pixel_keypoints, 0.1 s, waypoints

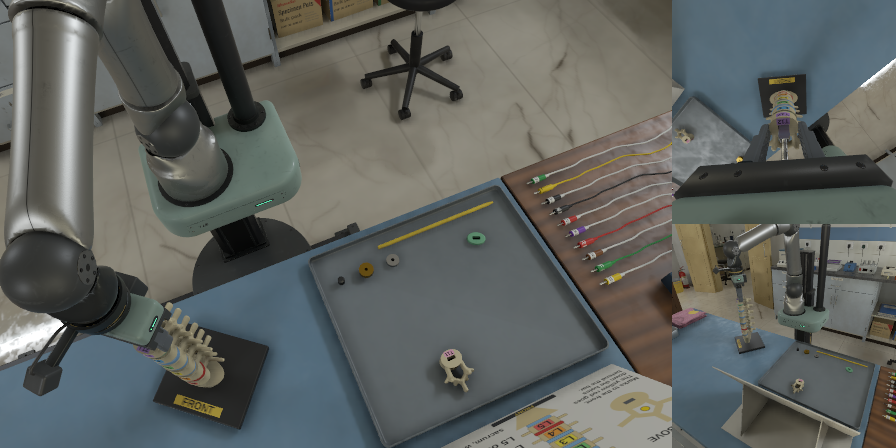R -250 149 639, 6 48 88, -96 -22 18, 40. Base. Camera 904, -7 -48 -87

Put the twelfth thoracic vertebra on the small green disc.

R268622500338678497285655503 B500499500
